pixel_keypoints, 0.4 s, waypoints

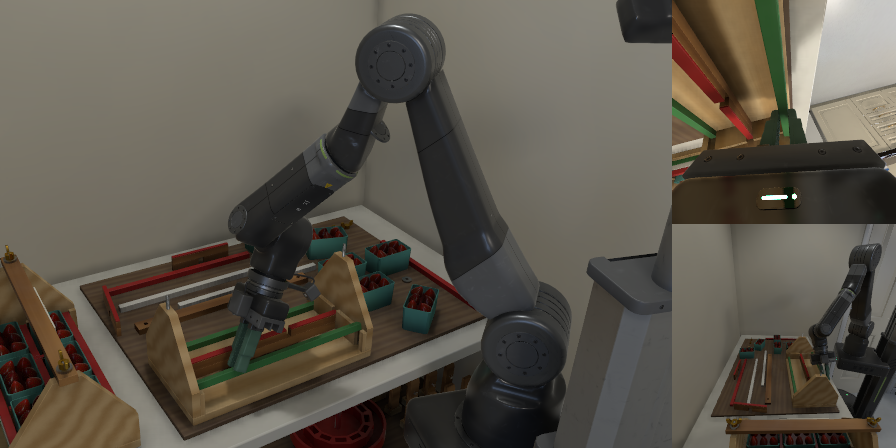R -160 227 1189, -33 94 1, 56 21 -80, 12. Base. Camera 834, 5 -89 -45

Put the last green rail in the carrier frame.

R435624490400712501408725506 B500500500
